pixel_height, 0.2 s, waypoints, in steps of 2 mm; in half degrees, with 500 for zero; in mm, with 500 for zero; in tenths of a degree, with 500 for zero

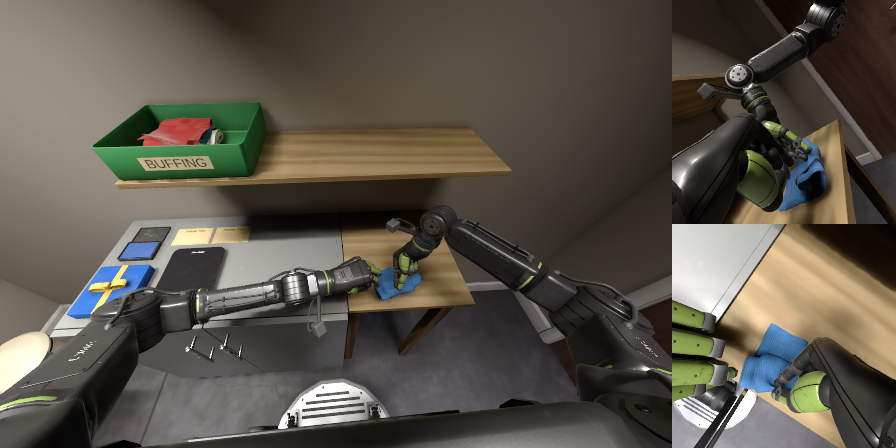R 178 592 299, -16 72 -68, -14 66 74, 0, tips 15 39 125, 18 53 126, 6 45 63, -10 43 55, -22 42 50. L 108 562 284, 65 73 20, -70 68 -21, 0, tips 21 -44 80, 17 -48 124, 6 -43 74, -10 -40 66, -22 -38 60. Base. Camera 1440, 0 75 67, 100 0 0

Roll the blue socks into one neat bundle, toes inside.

R397283423503499500500t501516494i501486495m500500500r500500500l501499501 L375283439t500499501i500501500m500500500r500500500l500500500 B500500500
